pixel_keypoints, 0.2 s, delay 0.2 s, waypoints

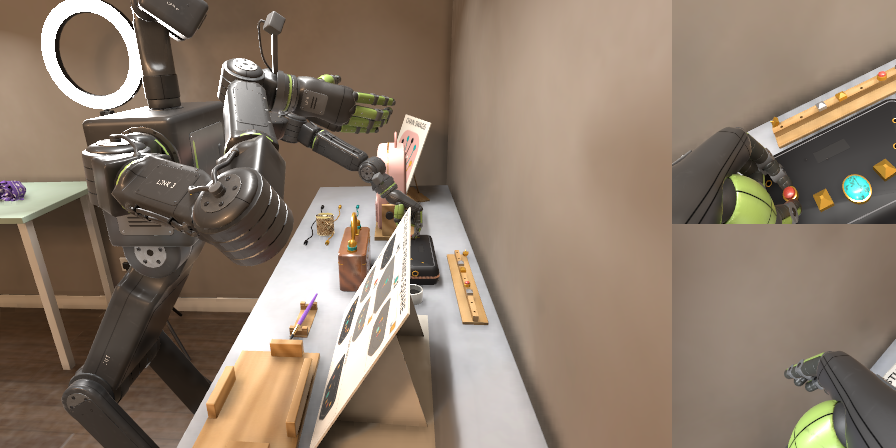R 46 -237 821, 56 -30 77, 78 50 -37, 96, tips 15 -12 123, 21 106 124, 4 106 125, -13 107 122, -28 104 102. L 214 34 1331, 3 99 10, -99 2 12, 3, tips 15 -35 124, 16 -60 125, 7 -45 62, -10 -43 56, -22 -42 51. Base. Camera 577, -5 -94 -35

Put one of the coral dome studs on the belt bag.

R487311501 L571456501569517500574517501t500495498i501506498m500500500r501500500l500500500 B500500500
